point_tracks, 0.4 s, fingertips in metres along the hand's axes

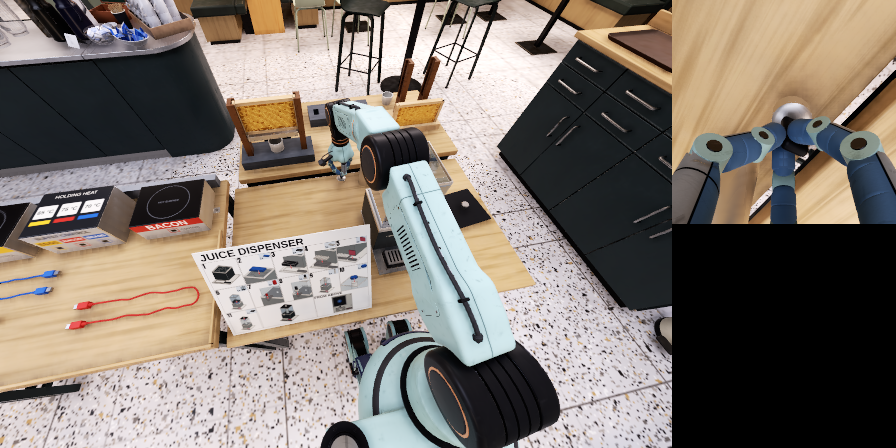R 23 -205 892, 5 51 86, -24 -83 50, 5, tips 0 -7 146, 11 6 146, -10 6 146. Base. Camera 739, 0 -51 -86
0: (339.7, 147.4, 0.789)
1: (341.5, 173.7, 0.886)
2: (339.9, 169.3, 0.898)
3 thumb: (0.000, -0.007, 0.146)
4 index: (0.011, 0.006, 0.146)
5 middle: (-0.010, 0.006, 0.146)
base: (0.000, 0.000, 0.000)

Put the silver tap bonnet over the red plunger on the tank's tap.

0: (339.8, 145.5, 0.782)
1: (341.4, 171.8, 0.880)
2: (340.1, 168.2, 0.890)
3 thumb: (0.000, 0.002, 0.141)
4 index: (-0.003, -0.002, 0.139)
5 middle: (0.003, -0.002, 0.138)
